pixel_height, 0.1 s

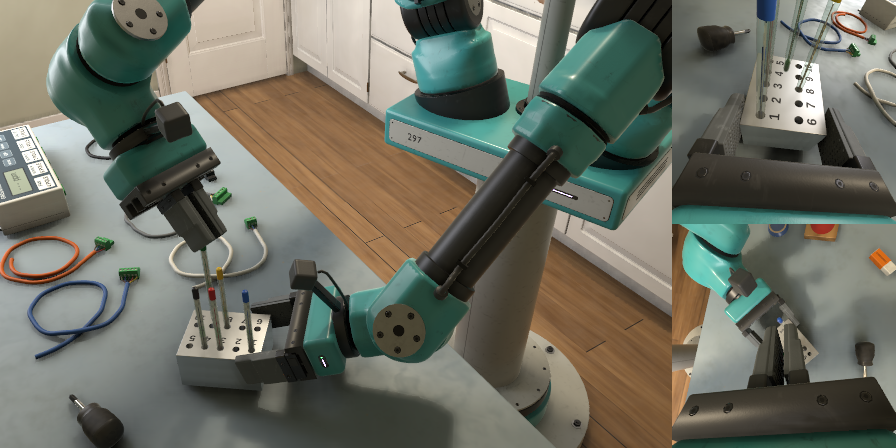R -136 402 539, 54 72 -43, -62 0 -78, 6. L -93 563 543, -95 31 10, 10 0 100, 75. Camera 606, 0 59 81, 100 0 0

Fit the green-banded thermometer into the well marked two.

R221237201501500500494 L257340043500500500490
